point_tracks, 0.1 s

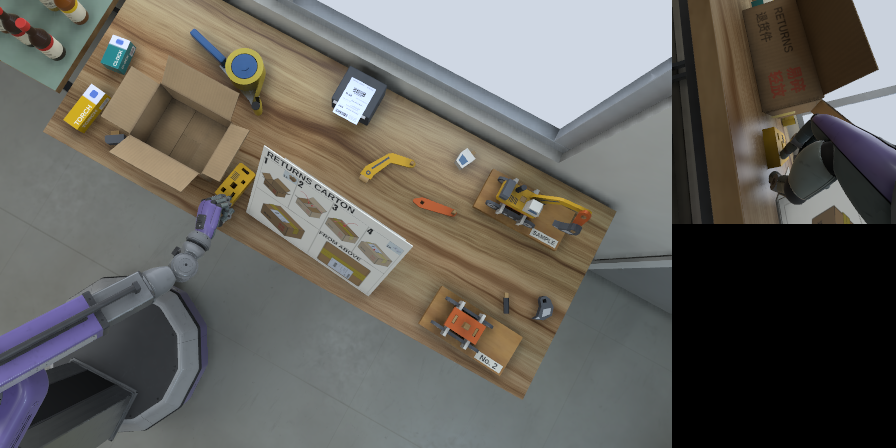R -302 -53 1405, 57 -29 77, -12 -96 -26, 6, tips 15 29 122, 15 65 123, 6 36 87, -9 32 78, -18 32 70. Base. Camera 1416, 1 -10 -99
0: (194.2, 215.7, 1.312)
1: (228.6, 208.5, 1.408)
2: (226.9, 199.4, 1.401)
3: (0.015, 0.029, 0.122)
4: (0.015, 0.065, 0.123)
5: (0.006, 0.036, 0.087)
6: (-0.009, 0.032, 0.078)
7: (-0.018, 0.032, 0.070)
base: (0.000, 0.000, 0.000)

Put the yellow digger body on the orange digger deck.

0: (191.9, 220.4, 1.312)
1: (226.3, 212.9, 1.408)
2: (224.7, 204.2, 1.402)
4: (0.015, 0.063, 0.123)
7: (-0.017, 0.033, 0.071)
